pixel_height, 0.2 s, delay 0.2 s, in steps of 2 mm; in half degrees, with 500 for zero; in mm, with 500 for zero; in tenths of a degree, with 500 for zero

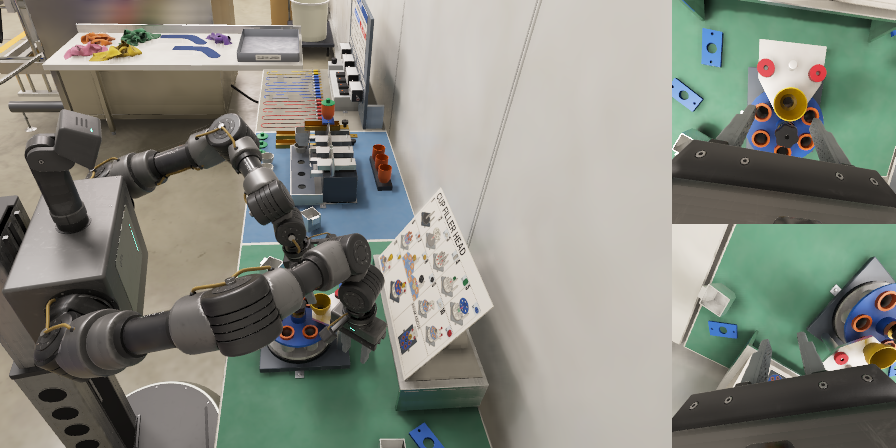R 69 852 590, 0 100 0, -81 0 58, 37. L -32 869 794, 27 96 -1, -6 0 -100, 76. Base. Camera 1869, 2 64 77, 100 -3 0

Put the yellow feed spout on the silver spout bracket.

R354350509500500500500 L283260523500500500500 B500500500
